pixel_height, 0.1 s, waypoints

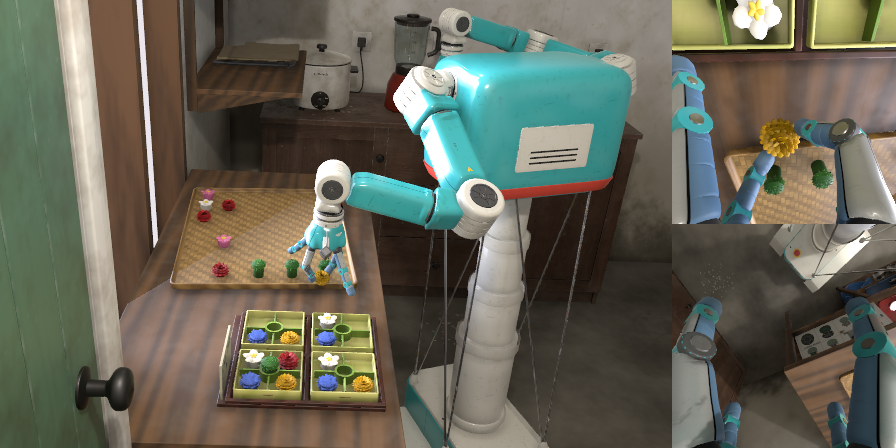R 337 512 1926, 0 100 0, -94 0 -33, 126, tips 0 -73 123, 72 0 123, 0 72 123, -72 0 123. L 4 713 1259, -8 99 8, -71 1 -71, 30, tips 0 21 123, 90 0 114, 0 -22 123, -91 0 113. Base. Camera 792, 2 43 90, 100 -5 0

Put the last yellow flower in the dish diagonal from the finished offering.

R445099279 L346302078500504499485t500498499i503500496m500503499r497500498 B499500500
